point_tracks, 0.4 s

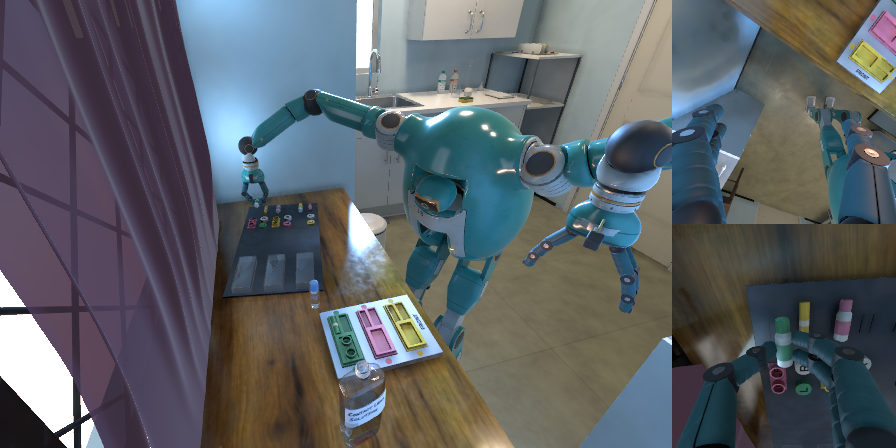R -330 -95 1348, 1 85 52, 100 -6 7, 14, tips 0 -16 145, 12 15 146, -12 16 146. L 418 95 565, 2 85 53, -68 -37 63, 126, tips 0 75 145, 12 -74 147, -12 -74 147. Base. Camera 689, -2 -85 -53
0: (251.6, 173.3, 1.286)
1: (251.7, 200.4, 1.347)
2: (259.9, 200.0, 1.349)
3: (0.000, -0.016, 0.145)
4: (0.012, 0.015, 0.146)
5: (-0.012, 0.016, 0.146)
10: (603.4, 218.4, 0.502)
11: (530.3, 258.9, 0.611)
12: (627.1, 299.4, 0.519)
13: (0.000, 0.075, 0.145)
14: (0.012, -0.074, 0.147)
15: (-0.012, -0.074, 0.147)
base: (0.000, 0.000, 0.000)

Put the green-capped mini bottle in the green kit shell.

0: (268.4, 169.7, 1.216)
1: (269.1, 198.6, 1.276)
2: (274.2, 198.3, 1.278)
3: (0.000, -0.006, 0.142)
4: (0.012, 0.009, 0.144)
5: (-0.012, 0.009, 0.144)
10: (603.6, 218.5, 0.502)
11: (530.5, 258.9, 0.611)
12: (627.2, 299.4, 0.519)
